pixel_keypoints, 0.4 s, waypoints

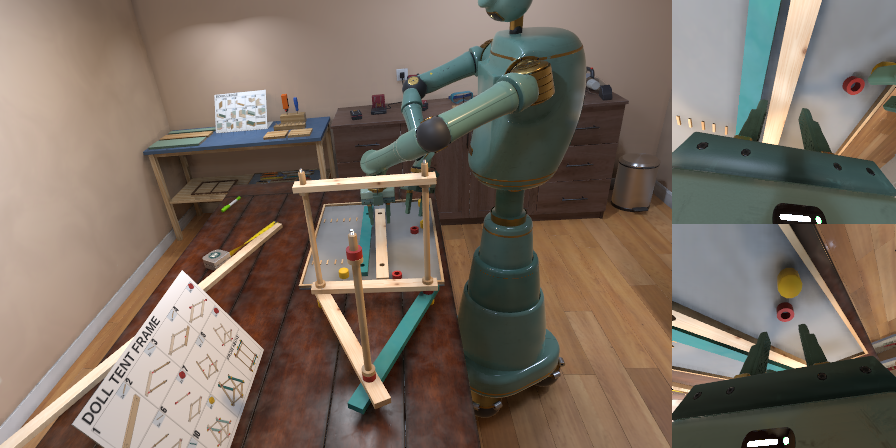R 277 -44 1566, -11 98 19, 80 20 -57, 41. L 152 -14 1525, 13 87 48, 99 -9 -11, 45. Base. Camera 825, -12 -87 -48

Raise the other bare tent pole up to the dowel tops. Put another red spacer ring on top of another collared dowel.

R582438506569485506585490506 L541457509552503509534505509 B500500500
